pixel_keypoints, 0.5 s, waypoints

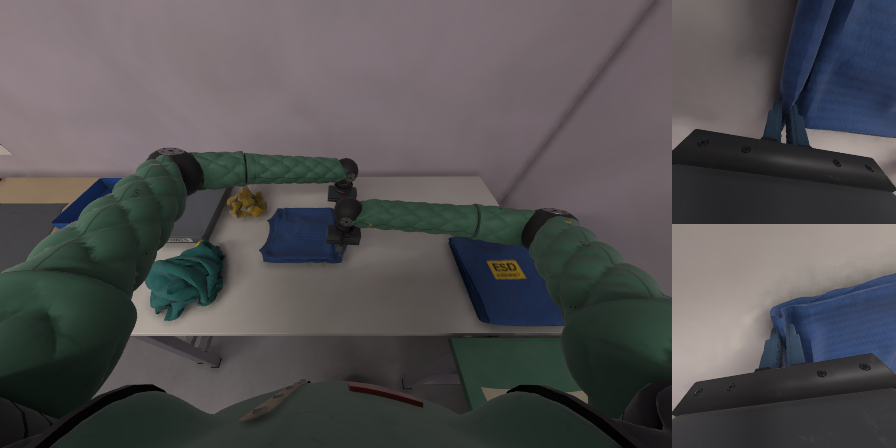R 14 99 823, -11 65 75, -99 -7 -8, 8. L 14 -55 956, -11 65 75, -99 -7 -8, 8. Base. Head 0 49. Camera 722, 0 -65 -76

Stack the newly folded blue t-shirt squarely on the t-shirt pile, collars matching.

R463453316472496337466496340 L470392346471434364475434361 B500500500
